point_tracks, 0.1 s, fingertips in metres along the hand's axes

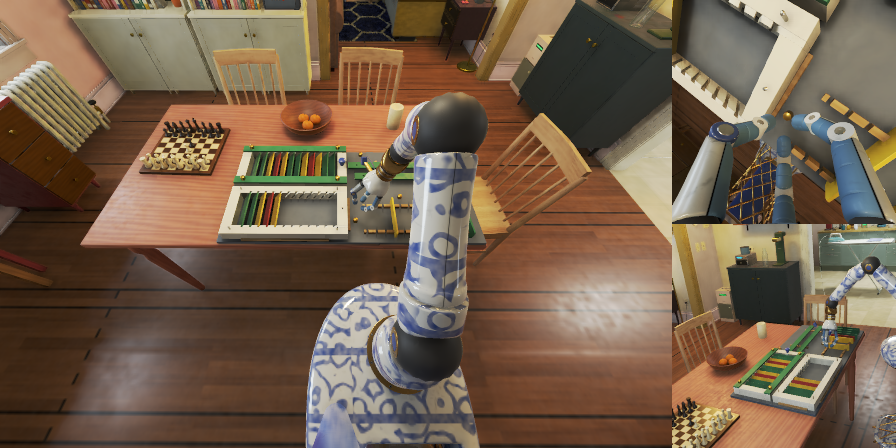R 89 -76 850, -38 50 78, 92 21 32, 22, tips 0 -19 147, 16 10 146, -16 9 147. Base. Head 0 57. Camera 783, 0 -54 -84
0: (377.8, 179.7, 0.757)
1: (354.8, 200.1, 0.843)
2: (365.3, 202.9, 0.857)
3 thumb: (0.000, -0.019, 0.147)
4 index: (0.016, 0.010, 0.146)
5 middle: (-0.016, 0.009, 0.147)
base: (0.000, 0.000, 0.000)
head: (-0.001, 1.001)

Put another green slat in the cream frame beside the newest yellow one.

0: (392.8, 179.7, 0.753)
1: (370.3, 201.0, 0.843)
2: (381.1, 203.3, 0.854)
3 thumb: (0.000, -0.020, 0.147)
4 index: (0.017, 0.010, 0.147)
head: (-0.001, 1.000)
